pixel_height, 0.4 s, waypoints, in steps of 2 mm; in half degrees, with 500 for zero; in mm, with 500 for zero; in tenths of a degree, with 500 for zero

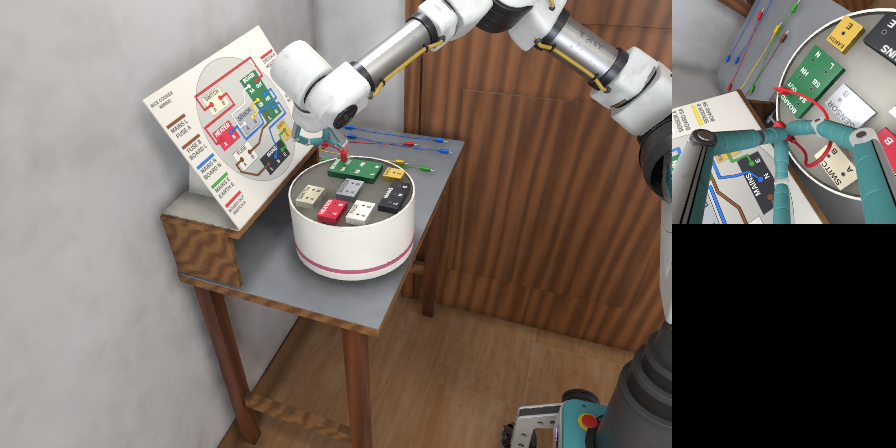R -57 537 976, 6 76 65, -20 64 -74, 3, tips 0 -3 197, 10 3 199, -10 2 198. Base. Camera 1553, -4 61 79, 100 7 0

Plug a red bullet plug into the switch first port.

R321137512500555572497t500503499i486494495m514495496 B500500500
